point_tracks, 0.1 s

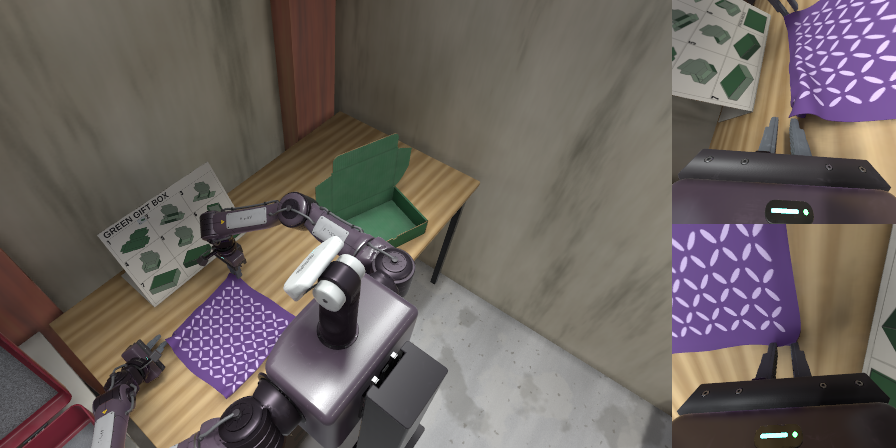R -341 166 1493, 8 69 72, -76 -43 48, 18. L -533 357 1323, 9 -31 95, 57 79 21, 16. Base. Camera 2073, 1 -64 -77
0: (226.0, 249.0, 1.406)
1: (238.7, 274.4, 1.483)
2: (231.3, 269.0, 1.502)
10: (138.3, 365.7, 1.209)
11: (162.4, 345.4, 1.326)
12: (154.6, 336.6, 1.319)
base: (0.000, 0.000, 0.000)

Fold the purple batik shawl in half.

0: (225.3, 246.2, 1.396)
1: (236.7, 271.1, 1.477)
2: (229.2, 265.3, 1.494)
10: (128.1, 364.8, 1.194)
11: (155.0, 346.2, 1.312)
12: (146.9, 337.3, 1.307)
